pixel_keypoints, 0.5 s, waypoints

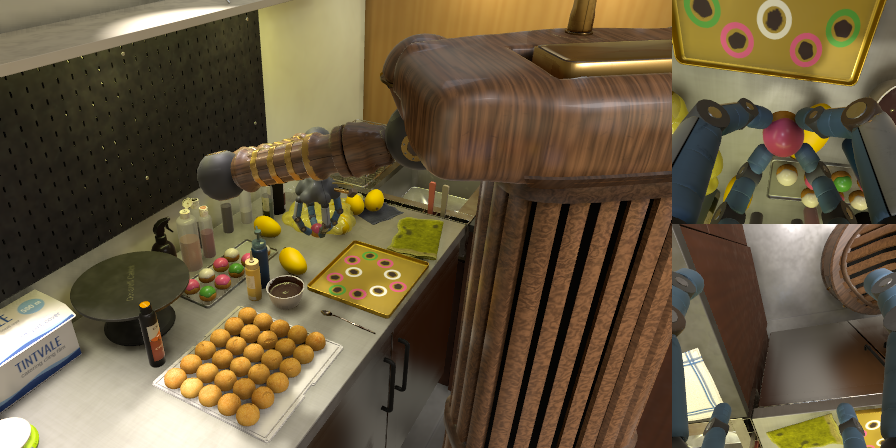R 704 -23 1607, 0 86 51, -100 5 -8, 195, tips 0 -110 179, 109 0 179, 0 109 179, -109 0 179. L -54 11 1718, -1 86 52, 38 48 -79, 41, tips 0 30 178, 30 0 178, 0 -31 178, -30 0 179. Base. Camera 1035, 0 -86 -51

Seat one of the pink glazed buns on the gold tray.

R754430500780484500708489500t500500500i500500500m500500500r500500500 L537485474539543477533531472t500497499i496500498m500504499r505500498 B500500500
